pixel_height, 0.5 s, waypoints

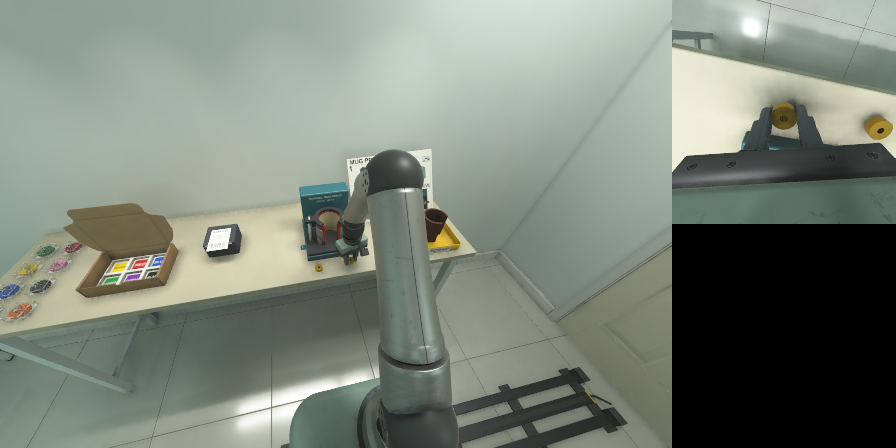R 57 715 558, 0 100 1, -88 0 -48, 28. Base. Head -11 43. Camera 743, 0 68 73, 100 0 0

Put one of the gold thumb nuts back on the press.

R353245121500410499472 B500500500
